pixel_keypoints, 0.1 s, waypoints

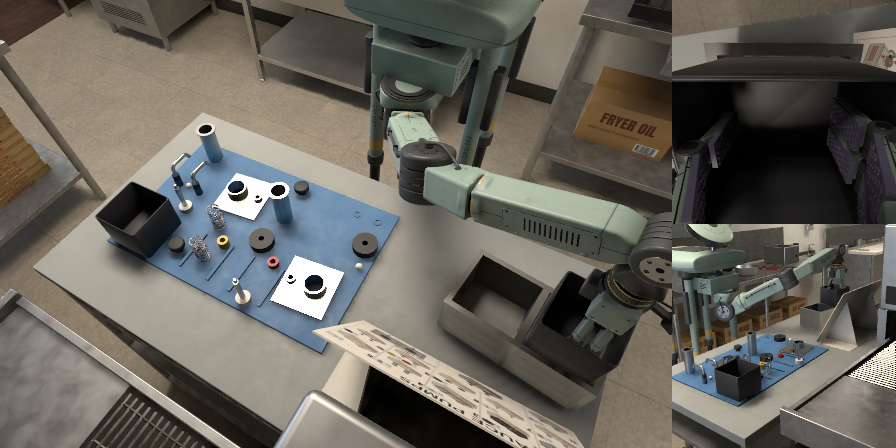R 411 174 734, 5 58 81, -62 66 -43, 78. Base. Camera 1774, -5 -59 -81

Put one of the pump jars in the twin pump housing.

R770624546750635541727703540 B499500500
